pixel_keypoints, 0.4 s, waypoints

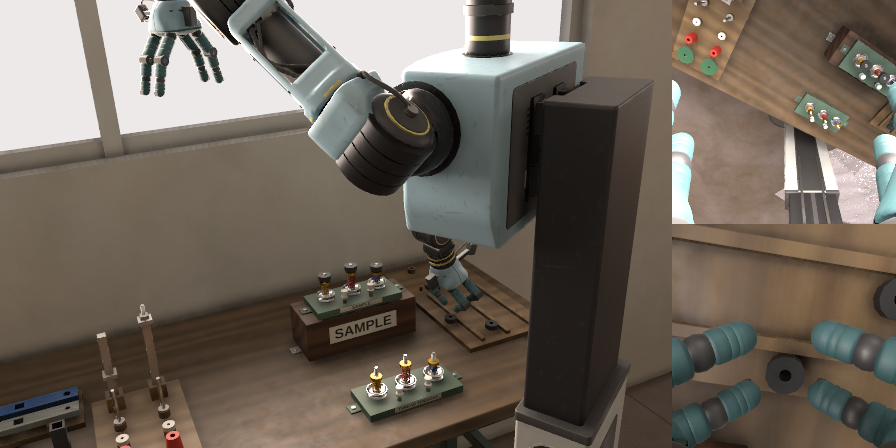R 278 185 1452, 34 78 52, 54 29 -79, 25, tips 19 -20 109, 19 21 109, -19 21 109, -19 -21 109. L -264 -246 1101, 5 93 37, 59 -33 73, 112, tips 19 66 131, 19 -66 131, -19 -66 131, -19 66 131. Base. Camera 777, -5 -93 -37

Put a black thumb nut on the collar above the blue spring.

R608574506615627504626636508t500505500i500494500m500494500r500506500 B500500500
